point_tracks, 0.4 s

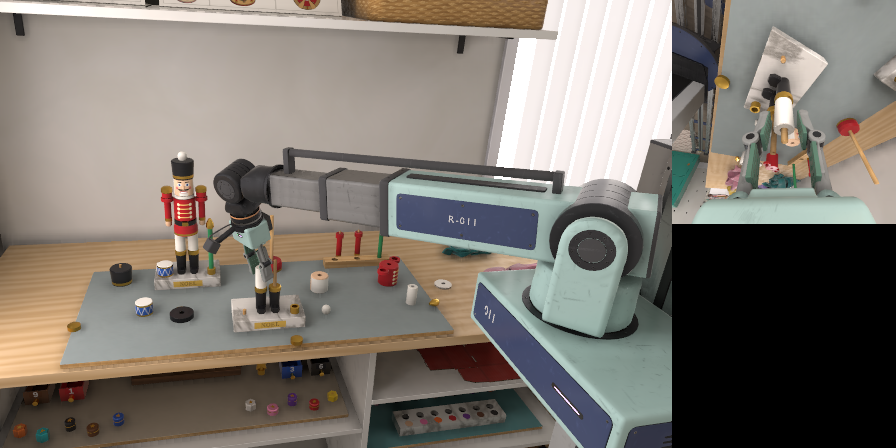R -167 103 1201, 13 83 55, -68 -33 66, 34. Base. Camera 705, 6 -92 -38
0: (247.9, 224.6, 1.136)
1: (267.0, 273.9, 1.184)
2: (252.8, 264.7, 1.219)
base: (0.000, 0.000, 0.000)

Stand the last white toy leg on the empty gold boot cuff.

0: (249.9, 201.5, 1.116)
1: (269.2, 252.6, 1.164)
2: (254.7, 243.9, 1.200)
